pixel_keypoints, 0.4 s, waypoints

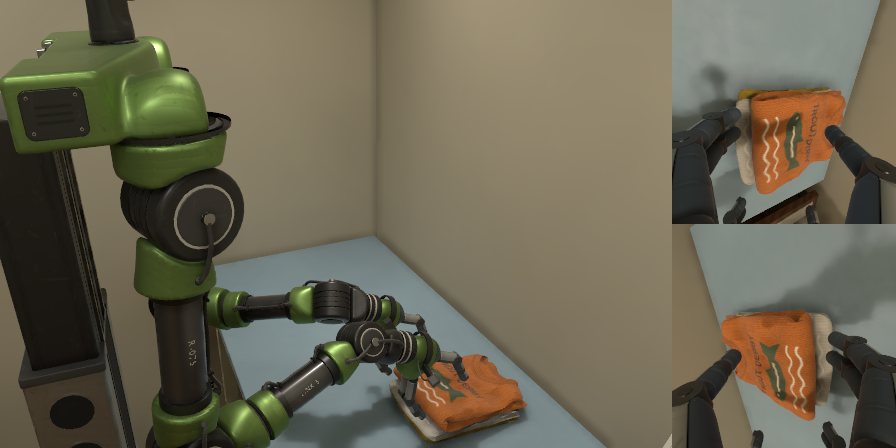R 207 335 1172, 47 73 49, -81 58 -10, 95, tips 0 -57 146, 12 56 147, -12 54 146. L 153 281 1300, 46 73 50, 81 -58 9, 92, tips 0 55 145, 12 -54 147, -12 -55 147. Base. Camera 1693, -3 -92 -39

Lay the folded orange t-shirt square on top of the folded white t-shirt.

R564714501614735499577787506t500507500i500492500m500492500 L533656498578678496545723502t500493500i500508500m500508500 B500500500
